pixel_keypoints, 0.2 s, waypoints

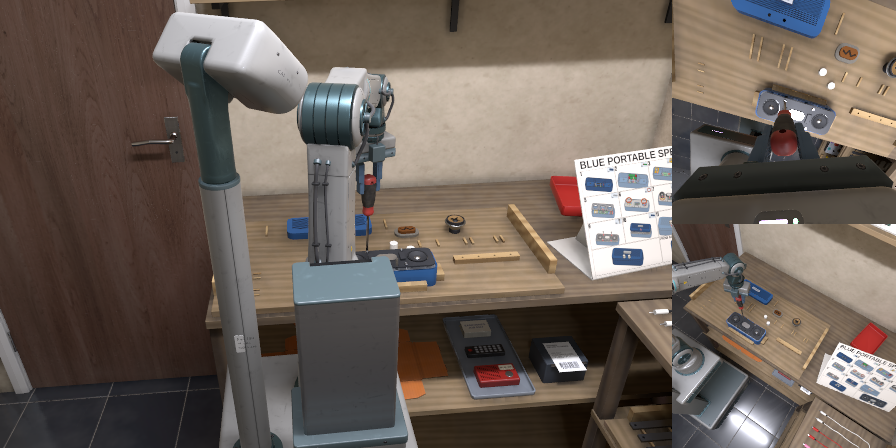R 75 -87 1289, 0 88 48, 90 -21 39, 31. Base. Camera 820, -2 -87 -49

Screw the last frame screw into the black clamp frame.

R531366498529443499533438497 B500500501
